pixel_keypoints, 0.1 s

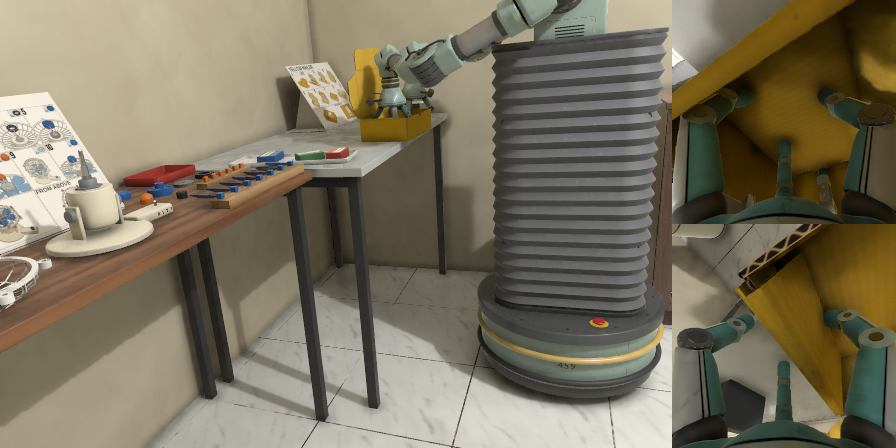R 285 -373 1920, 7 92 40, -100 9 -3, 81, tips 0 -46 147, 48 27 145, -39 23 146. L 196 -306 1757, 11 95 29, -88 -4 47, 84, tips 0 50 147, 41 -24 147, -46 -25 147. Base. Camera 1029, -10 -95 -30

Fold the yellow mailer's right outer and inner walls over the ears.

R576301505587348506567351507t500501500i463477492m500500500 L555316500541371501573369499t500500500i509496501m504503501 B500500500
